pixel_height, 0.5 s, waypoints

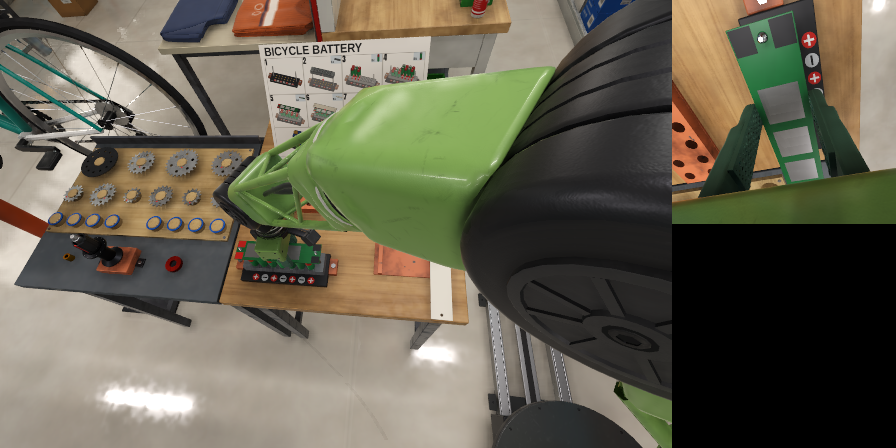R -181 641 277, 1 100 0, -10 0 -100, 46. Camera 727, -11 88 47, 99 12 0

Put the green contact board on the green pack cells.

R290253079500500500490
